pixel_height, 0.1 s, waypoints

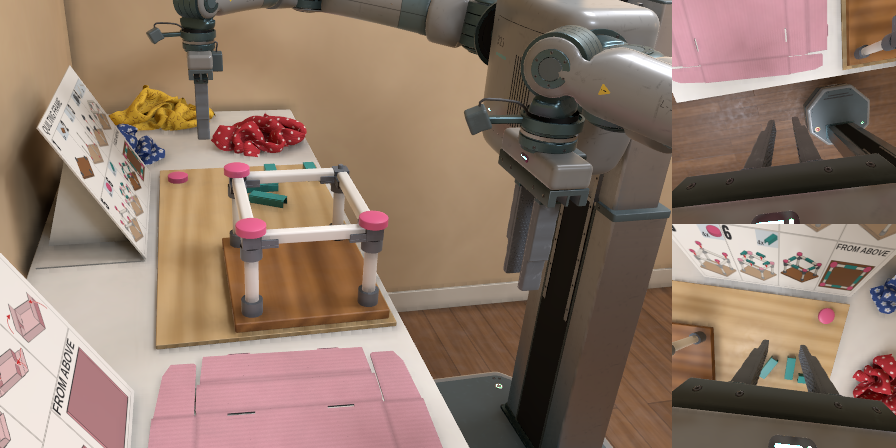R -259 468 1357, 0 100 -1, -20 1 98, 56. L 247 419 723, 0 100 0, -20 0 98, 31. Base. Camera 640, 2 45 89, 100 -4 0

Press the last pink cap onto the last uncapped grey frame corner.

R185127151501501501500 L521271221500501500500 B500500500
